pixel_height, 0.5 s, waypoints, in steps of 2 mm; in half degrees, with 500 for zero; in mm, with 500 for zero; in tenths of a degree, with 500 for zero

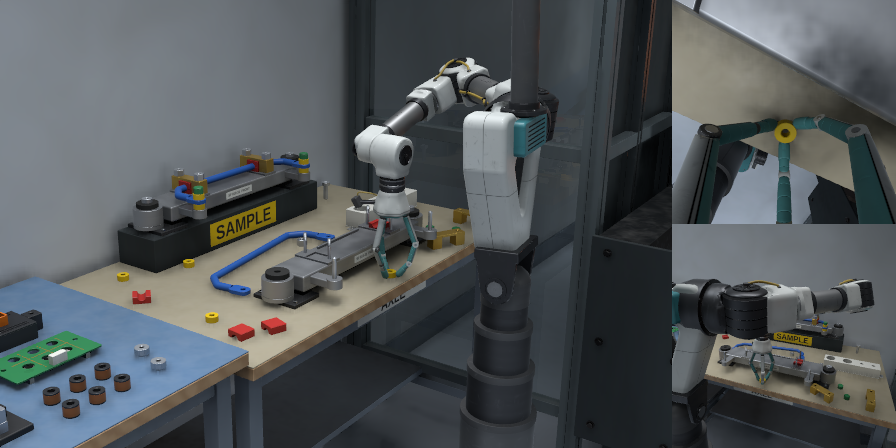R 129 815 2070, 0 100 0, 63 0 78, 24, tips 0 -16 200, 17 10 200, -17 10 200. Base. Camera 1648, 0 32 95, 100 0 0

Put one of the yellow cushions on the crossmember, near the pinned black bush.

R389270417499500499483t500514494i482489493m518489493
